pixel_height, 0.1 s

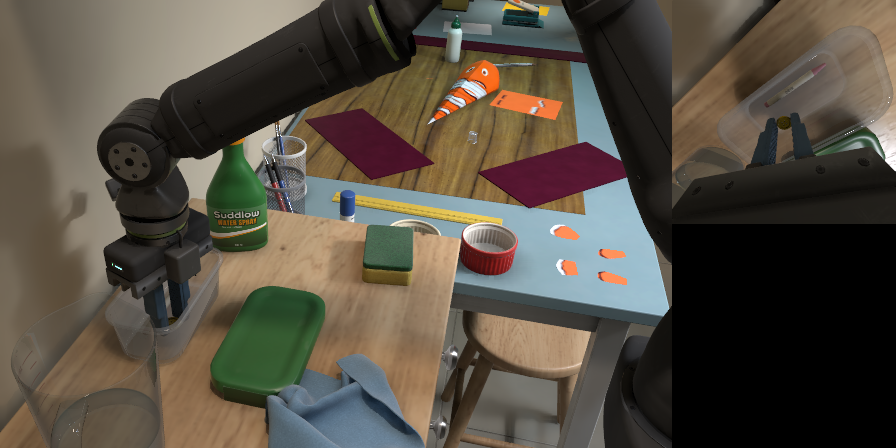R -182 533 601, 0 100 0, 57 0 82, 21. Camera 676, 1 55 83, 100 -2 0

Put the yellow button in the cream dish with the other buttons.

R168286186500500501495
